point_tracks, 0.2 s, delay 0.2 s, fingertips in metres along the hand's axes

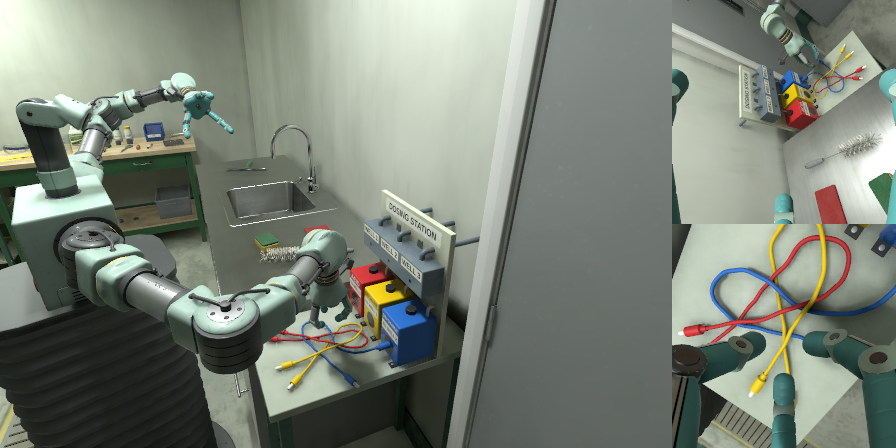R -20 230 928, 2 75 66, 39 60 -70, 33, tips 0 -24 147, 21 12 147, -21 12 147. L -398 -325 1171, 58 64 -51, -80 58 -18, 142, tips 0 82 147, 71 -41 147, -71 -41 147. Base. Camera 1580, -2 -91 -42
0: (325.3, 284.0, 0.849)
1: (323.1, 306.9, 0.947)
2: (331.1, 323.3, 0.910)
3 thumb: (0.000, -0.024, 0.147)
4 index: (0.021, 0.012, 0.147)
5 middle: (-0.021, 0.012, 0.147)
10: (194.4, 102.2, 1.232)
11: (186.6, 133.8, 1.157)
12: (230.6, 106.7, 1.185)
13 thumb: (0.000, 0.082, 0.147)
14 index: (0.071, -0.041, 0.147)
15 middle: (-0.071, -0.041, 0.147)
base: (0.000, 0.000, 0.000)

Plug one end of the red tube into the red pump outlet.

0: (315.9, 273.3, 0.880)
1: (302.8, 301.4, 0.961)
2: (319.1, 312.2, 0.940)
4 index: (0.021, 0.013, 0.147)
10: (194.3, 102.2, 1.232)
11: (186.7, 133.8, 1.157)
12: (230.6, 106.6, 1.185)
